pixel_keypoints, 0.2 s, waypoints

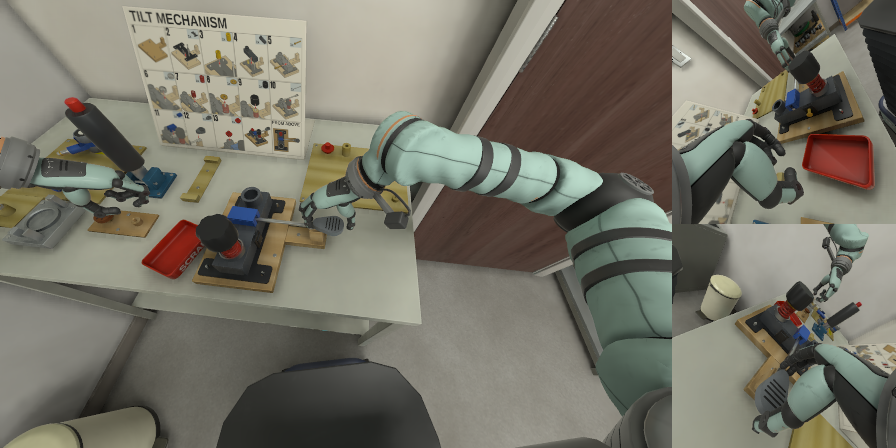R -12 -2 433, -2 53 85, -99 -11 4, 66, tips 13 0 104, 20 78 105, 5 79 105. L -361 -26 393, -3 53 85, -88 39 -28, 10, tips 14 -23 90, 15 -56 91, 5 -36 62. Base. Head -6 42. Camera 441, 3 -53 -85

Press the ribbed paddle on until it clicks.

R493431495514500496472492496t499500500i500500500m500499500 L227397500283483498306471502t500501500i500500500m500500500 B500500500 E500500
